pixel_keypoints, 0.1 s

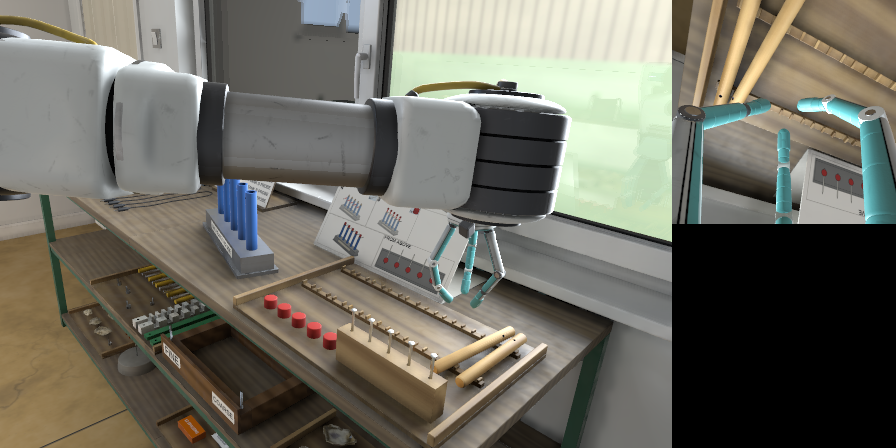R 226 127 868, 1 90 43, -62 -33 71, 36, tips 0 -24 200, 21 12 199, -21 12 200. Base. Camera 509, 4 -94 -34

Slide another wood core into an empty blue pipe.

R639548463645655450617631461t500500500i500500500m500500500 B500500500
